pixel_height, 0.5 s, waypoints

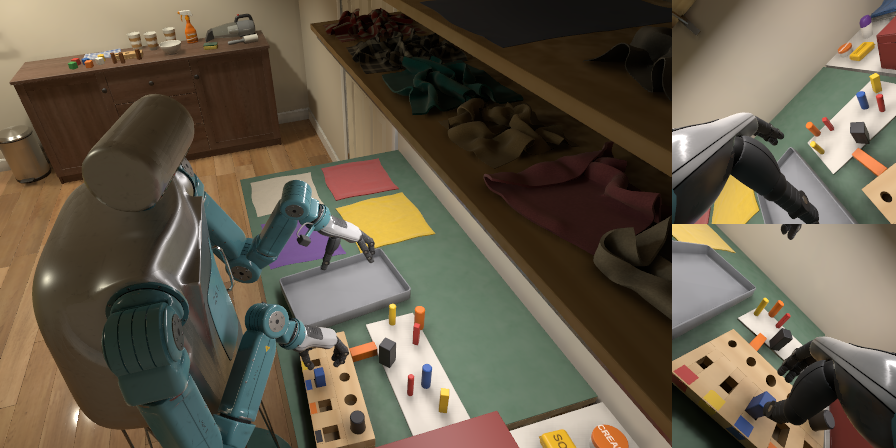R -86 923 694, 0 100 0, 97 0 25, 42, tips 15 18 125, 22 76 125, 4 76 125. L -19 790 888, 0 100 0, -98 0 -20, 96, tips 15 12 123, 21 -106 124, 4 -106 125. Base. Camera 1033, -4 60 80, 100 6 0

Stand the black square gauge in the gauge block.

R378333123500431500507t500497500i500503500m500503500 L346261243
